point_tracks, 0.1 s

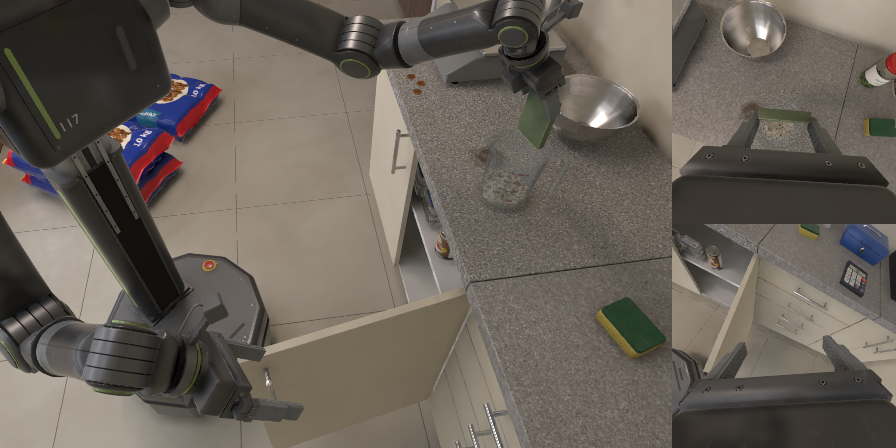R -86 213 648, 69 33 64, 51 40 -76, 110. L 371 -227 867, 49 38 79, 37 73 -58, 69. Camera 1175, 0 -62 -79
0: (193.9, 367.3, 0.571)
1: (253.3, 350.5, 0.697)
2: (292.8, 412.9, 0.598)
10: (527.2, 55.4, 0.773)
11: (554.0, 112.9, 0.842)
12: (523.7, 84.7, 0.893)

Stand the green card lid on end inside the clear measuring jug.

0: (193.8, 367.1, 0.571)
1: (253.2, 350.3, 0.697)
2: (292.8, 412.6, 0.598)
10: (526.8, 65.3, 0.789)
11: (551.1, 121.8, 0.859)
12: (522.0, 94.0, 0.910)
